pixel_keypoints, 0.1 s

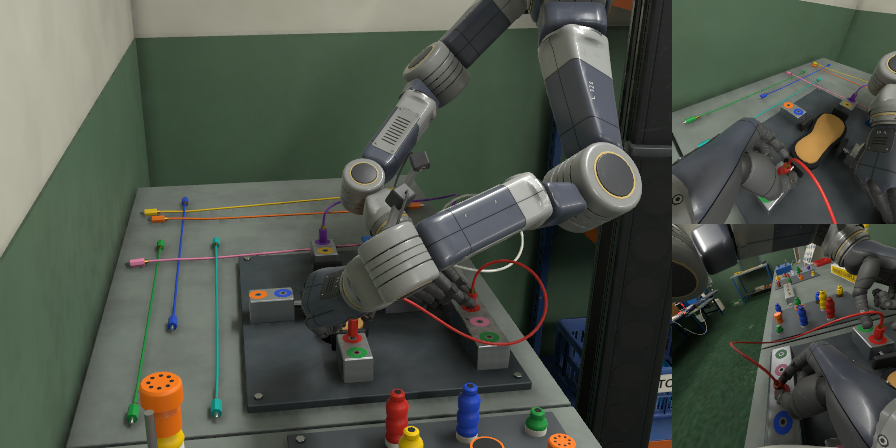R 188 104 1137, 79 61 9, -21 40 -89, 0, tips 13 38 123, 16 59 125, 7 45 62, -10 43 56, -22 42 50. L 21 117 1048, 28 48 83, 93 9 -36, 11, tips 15 -28 124, 15 -65 125, 6 -44 74, -10 -40 66, -22 -39 59. Base. Camera 593, 0 -93 -38

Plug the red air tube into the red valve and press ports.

R567536504631605507630618503t504529486i506468484m500500500r500500500l500500500 L489572499522633501508629497t500491499i501506499m500500499r500500499l500500499 B500500500
